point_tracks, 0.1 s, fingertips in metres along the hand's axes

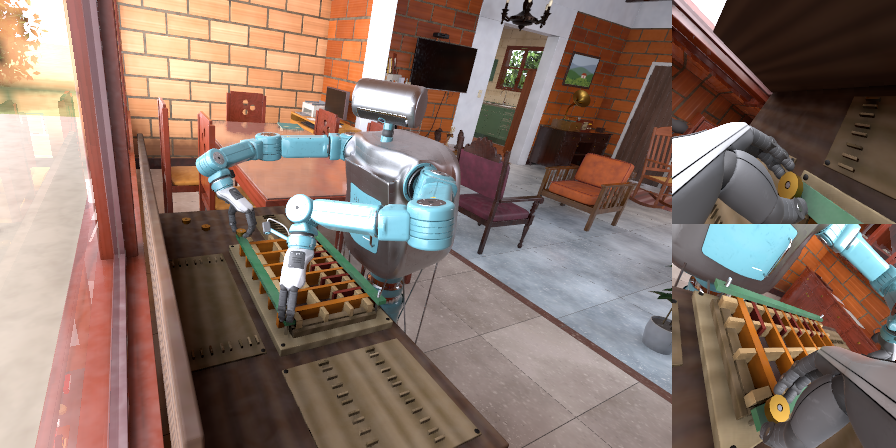R -295 21 1151, -12 91 39, 88 28 -39, 34, tips 15 22 124, 24 72 125, 6 71 125. L -108 190 825, -13 91 40, -4 -41 91, 34, tips 15 -23 124, 24 -72 126, 7 -72 126. Base. Camera 586, 13 -91 -40
0: (240.8, 193.2, 1.103)
1: (233.3, 227.1, 1.161)
2: (246.8, 232.2, 1.140)
3 thumb: (0.015, 0.022, 0.124)
4 index: (0.024, 0.072, 0.125)
5 middle: (0.006, 0.071, 0.125)
10: (291.3, 261.5, 0.777)
11: (287.5, 300.8, 0.850)
12: (285.6, 315.8, 0.800)
13 thumb: (0.015, -0.023, 0.124)
14 index: (0.024, -0.072, 0.126)
15 middle: (0.007, -0.072, 0.126)
base: (0.000, 0.000, 0.000)

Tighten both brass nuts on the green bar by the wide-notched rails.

0: (241.0, 193.4, 1.103)
1: (233.3, 228.1, 1.155)
2: (246.9, 231.3, 1.147)
3 thumb: (0.015, 0.026, 0.124)
4 index: (0.024, 0.067, 0.125)
5 middle: (0.006, 0.066, 0.125)
10: (291.0, 261.7, 0.778)
11: (285.4, 302.1, 0.846)
12: (288.6, 314.7, 0.806)
13 thumb: (0.015, -0.027, 0.125)
14 index: (0.024, -0.066, 0.126)
15 middle: (0.006, -0.066, 0.126)
